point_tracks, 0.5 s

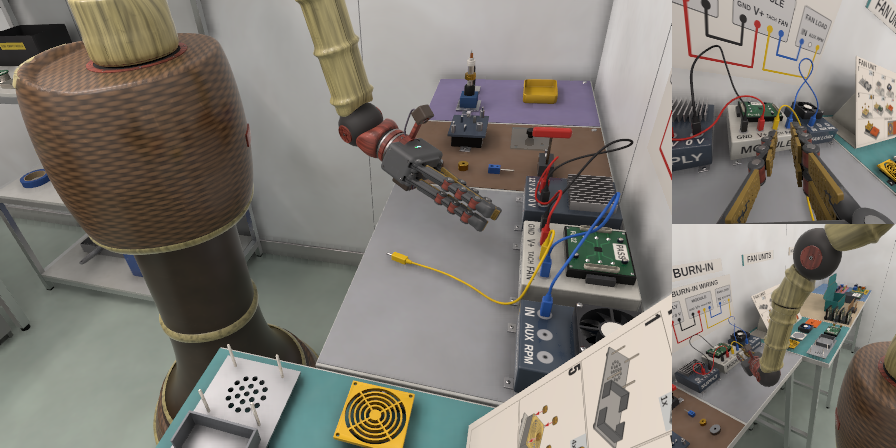R 228 -21 742, 66 58 -48, -69 22 -69, 21. Base. Camera 541, -10 -81 -58
0: (424.2, 168.7, 0.800)
1: (488.4, 206.9, 0.756)
2: (475.6, 212.3, 0.728)
base: (0.000, 0.000, 0.000)

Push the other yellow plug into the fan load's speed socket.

0: (435.5, 124.0, 0.787)
1: (459.5, 193.5, 0.765)
2: (445.0, 186.6, 0.729)
